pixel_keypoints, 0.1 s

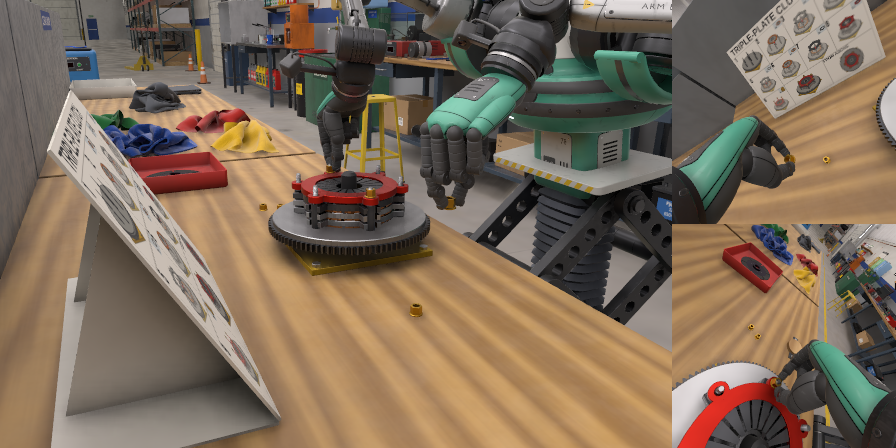R -5 -105 989, 2 95 33, -30 -30 90, 3, tips 13 35 124, 16 60 126, 7 45 62, -10 43 56, -22 42 51. L 128 -31 649, 0 94 34, 85 -18 50, 1, tips 15 -35 124, 16 -58 125, 7 -45 63, -10 -43 56, -22 -42 51. Base. Camera 342, -1 -95 -32

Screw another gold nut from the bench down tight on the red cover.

R494301500499410496493405504t502493500i500506499m500500505r500499503l501499503 L620295500618455498606458502t501486495i502513495m500500500r500501501l501501501 B500500500
